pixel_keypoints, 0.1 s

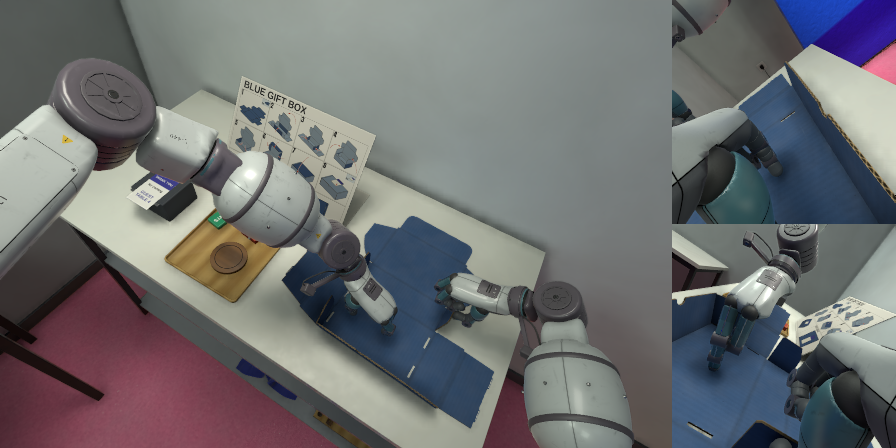R 252 192 902, -31 42 85, -76 -65 4, 5, tips 24 23 133, 29 44 90, 8 54 93. L 78 228 911, -2 54 84, -84 -46 28, 43, tips 21 -15 153, 21 -103 154, 9 -54 91. Camera 883, 7 -60 -80

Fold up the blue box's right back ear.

R617583530597614525591607526t500501500i500500500m500500500 L534617524516634522541657519t500507500i500496500m500500500
